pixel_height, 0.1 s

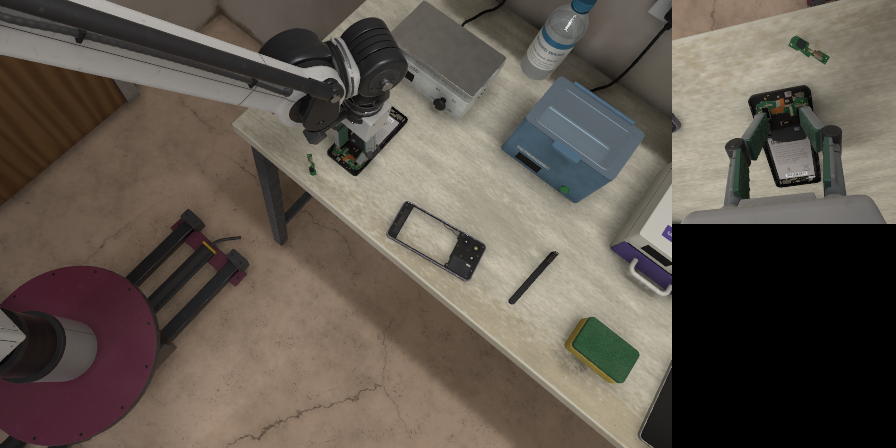R 74 756 395, -1 100 -1, -74 0 67, 38. Base. Camera 779, 6 95 31, 100 -6 0

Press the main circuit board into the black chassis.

R330147056488537517500 B500500500
